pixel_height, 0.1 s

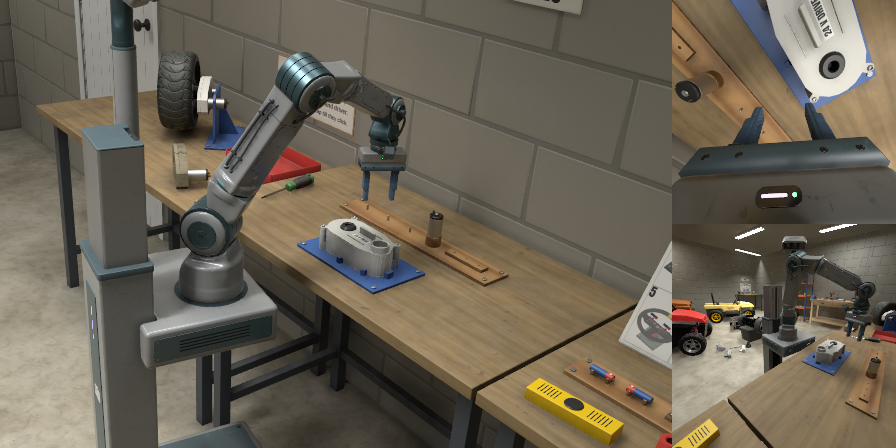R 160 751 1810, 0 100 0, -98 0 -17, 56. Base. Camera 888, 3 42 91, 100 -7 0

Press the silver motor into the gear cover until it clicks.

R392196134500466500500 B500500500
